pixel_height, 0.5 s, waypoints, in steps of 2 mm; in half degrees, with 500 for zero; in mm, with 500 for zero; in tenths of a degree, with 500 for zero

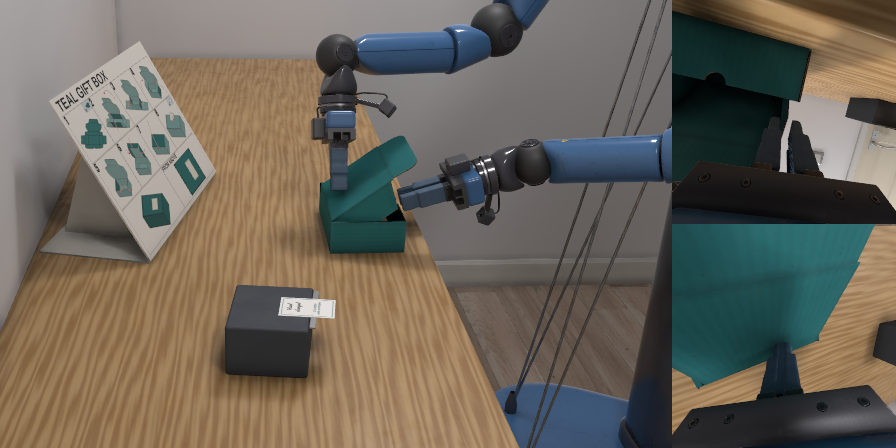R 27 594 1488, 5 91 -40, 11 -40 -91, 0. L 142 594 1431, -95 28 -13, 15 4 -99, 14. Base. Camera 1492, 2 41 91, 100 -4 0

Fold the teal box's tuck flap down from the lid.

R338183448500500500500 L437167477503503453486 B500500500
